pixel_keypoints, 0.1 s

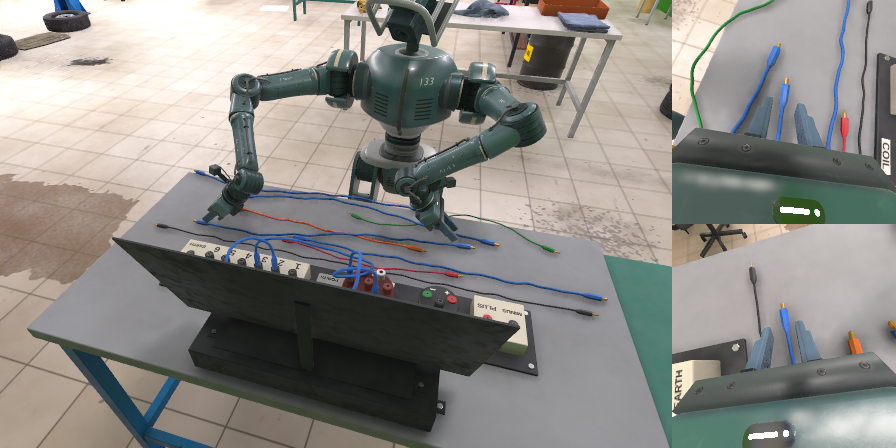R -371 -29 1153, -69 39 61, 29 -63 72, 32. L 328 23 1095, 68 64 35, -21 63 -75, 32. Base. Camera 779, 1 -76 -65

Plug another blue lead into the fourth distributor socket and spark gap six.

R391460511 L595474501620525502620507502 B500500500
